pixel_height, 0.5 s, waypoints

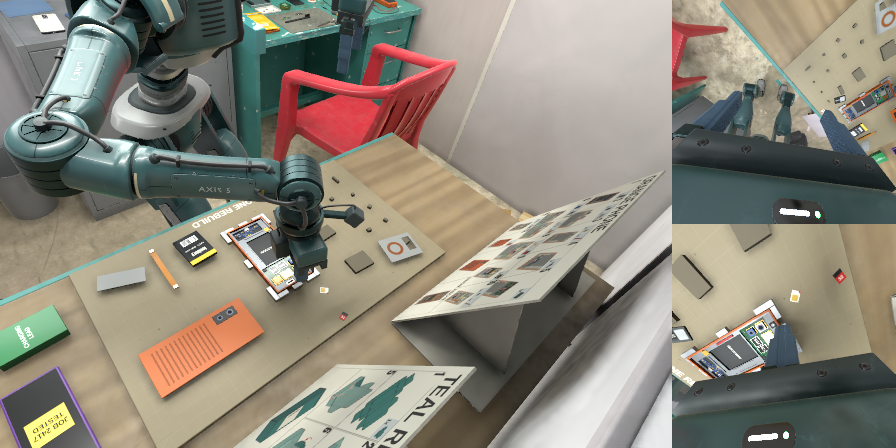R 8 568 418, 6 100 1, 40 -1 -91, 0. L 69 340 794, 0 100 0, -25 0 -97, 110. Base. Camera 614, 9 72 69, 99 -12 0

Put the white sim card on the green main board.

R331283030505546489503 L349053273 B500500500
